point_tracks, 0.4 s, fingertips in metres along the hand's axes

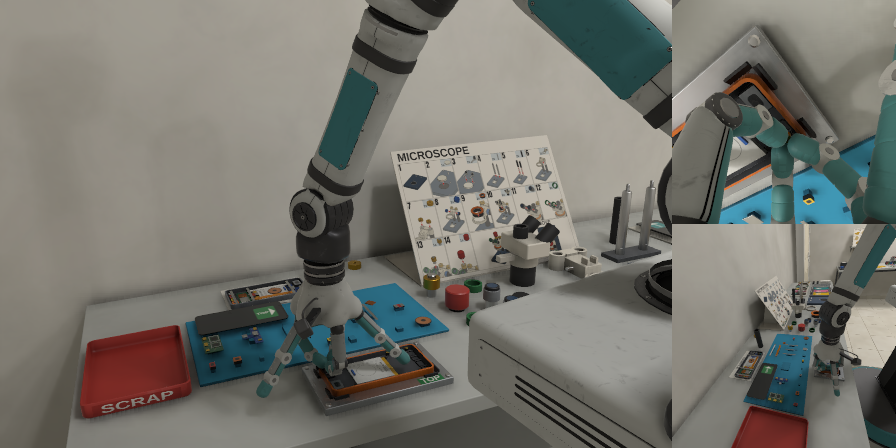R -11 219 862, 4 95 31, -34 -28 90, 4, tips 0 -9 132, 109 -36 133, 7 8 134, -7 8 134, -109 -36 133. Base. Camera 501, -4 -95 -31
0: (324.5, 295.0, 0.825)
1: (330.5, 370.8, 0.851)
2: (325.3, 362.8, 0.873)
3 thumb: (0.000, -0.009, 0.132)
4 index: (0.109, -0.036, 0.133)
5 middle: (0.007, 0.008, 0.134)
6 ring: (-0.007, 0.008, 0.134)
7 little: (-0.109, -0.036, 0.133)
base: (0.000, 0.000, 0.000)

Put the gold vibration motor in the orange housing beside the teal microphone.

0: (325.8, 298.5, 0.826)
1: (331.3, 373.4, 0.854)
2: (327.1, 366.7, 0.872)
3 thumb: (0.000, -0.008, 0.131)
5 middle: (0.005, 0.007, 0.132)
6 ring: (-0.005, 0.006, 0.132)
